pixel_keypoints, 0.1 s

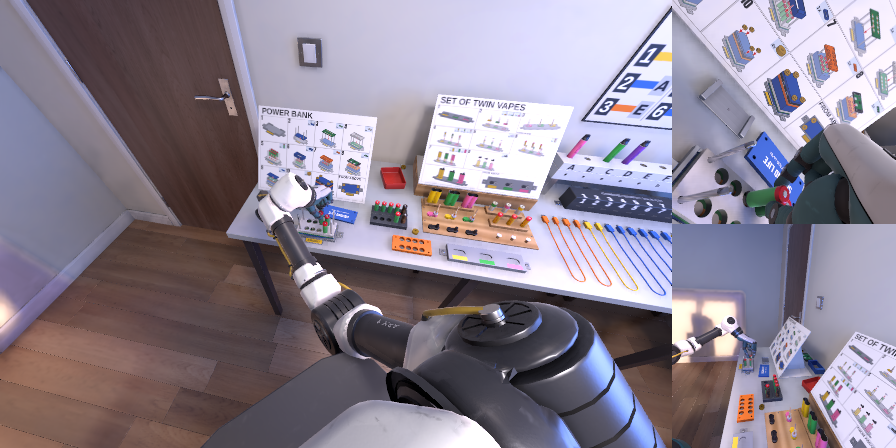R -49 -34 785, 27 63 73, 18 -78 60, 4, tips 15 34 124, 16 59 126, 6 46 62, -10 43 56, -22 42 51. Base. Head -32 47. Camera 646, 2 -66 -75

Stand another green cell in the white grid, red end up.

R471443503483487507484482500t501511497i502490497m500500500r500500500l500500500 B500500500 E500500
